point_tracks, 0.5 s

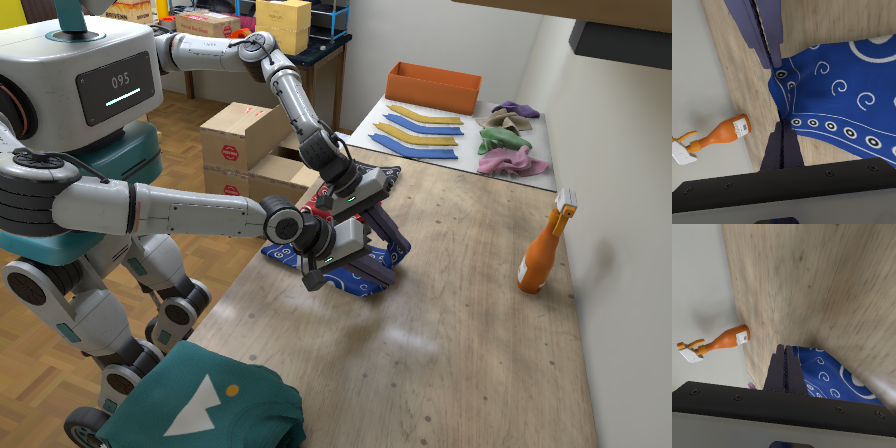R 92 100 802, 69 41 60, -73 39 57, 3. L 132 44 893, 63 70 33, -73 38 57, 2. Base. Camera 1466, 9 -81 -58
0: (340.9, 252.8, 0.730)
1: (389.8, 275.0, 0.795)
2: (380.0, 278.9, 0.809)
10: (363.7, 202.7, 0.853)
11: (394.8, 246.1, 0.900)
12: (403.6, 242.3, 0.887)
base: (0.000, 0.000, 0.000)

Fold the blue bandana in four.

0: (338.3, 247.5, 0.729)
1: (387.3, 271.0, 0.793)
2: (377.7, 274.7, 0.806)
10: (362.6, 198.1, 0.852)
11: (393.6, 242.6, 0.897)
12: (402.1, 238.8, 0.884)
